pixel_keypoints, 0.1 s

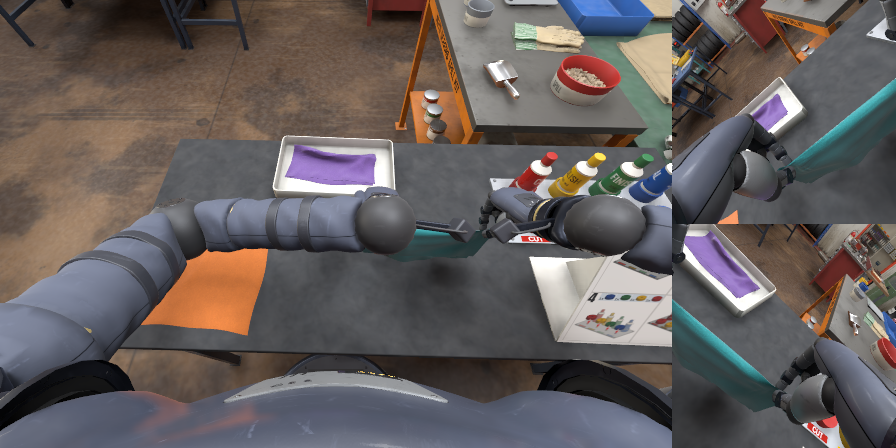R 292 11 571, 0 50 87, -12 -86 50, 0, tips 15 40 123, 17 54 124, 7 45 63, -10 43 56, -22 42 51. L 87 9 572, 0 50 87, -12 86 -49, 0, tips 15 -39 123, 17 -54 124, 7 -45 63, -10 -43 56, -22 -42 51. Base. Head 0 60. Camera 1505, 0 -50 -87

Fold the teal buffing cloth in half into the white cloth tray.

R668443505640505505636492504t503524489i505477488m500499501r500500500l501499501 L541442505533504505533491504t503476489i504521489m500500500r500500500l501501501 B500500500 E500500
